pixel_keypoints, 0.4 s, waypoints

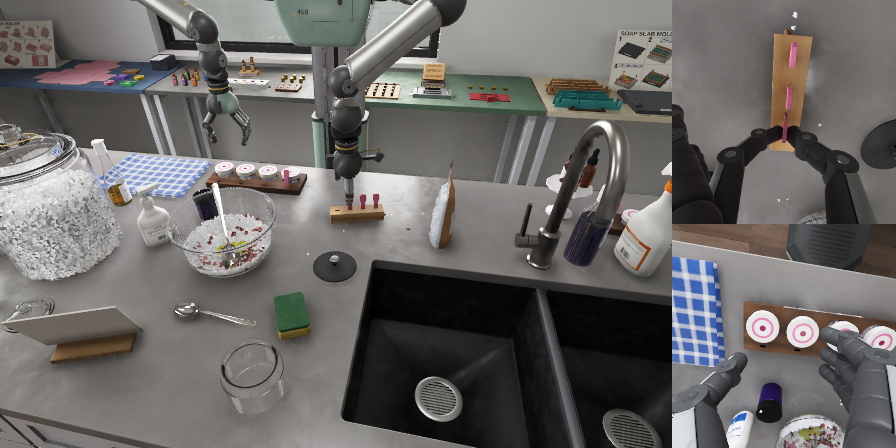R -330 -267 1234, 3 79 61, 100 -3 -1, 78, tips 0 -50 145, 23 46 147, 0 46 147, -23 47 147. L 34 -74 1094, 4 79 62, 6 61 -79, 0, tips 0 10 145, 23 -100 131, 0 -7 146, -23 -97 134. Base. Camera 1597, -3 -79 -62

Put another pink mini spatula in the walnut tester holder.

R382313498373370500407370496t500500500i500500500m500500500r500500500 L510399498t500492496i500510508m500512494r500507505 B500500500
